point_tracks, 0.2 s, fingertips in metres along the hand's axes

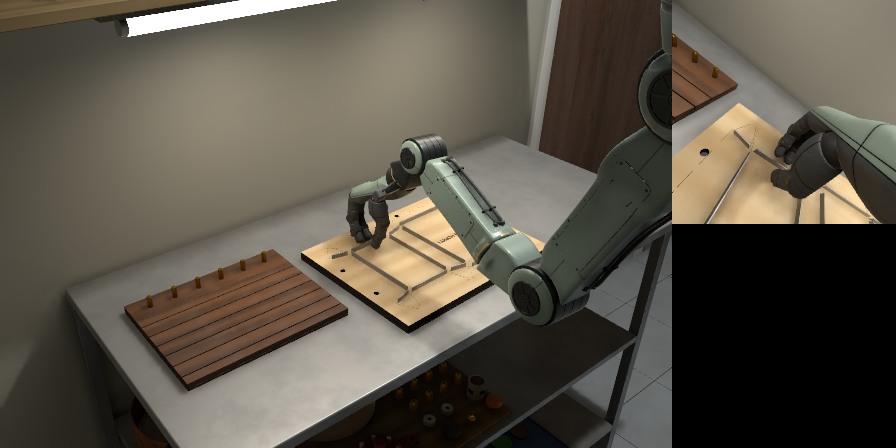R 70 28 1461, 0 86 50, -62 -39 68, 19, tips 20 35 148, 31 74 150, 8 73 150, -13 49 76. Camera 798, -1 -86 -50
0: (369.3, 185.8, 1.400)
1: (374.0, 239.9, 1.448)
2: (362.0, 232.5, 1.474)
3 thumb: (0.020, 0.035, 0.148)
4 index: (0.031, 0.074, 0.150)
5 middle: (0.008, 0.073, 0.150)
6 ring: (-0.013, 0.049, 0.076)

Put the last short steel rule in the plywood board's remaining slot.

0: (369.3, 183.6, 1.398)
1: (374.3, 238.1, 1.445)
2: (361.8, 230.4, 1.472)
3 thumb: (0.020, 0.035, 0.149)
4 index: (0.031, 0.073, 0.150)
6 ring: (-0.013, 0.049, 0.080)
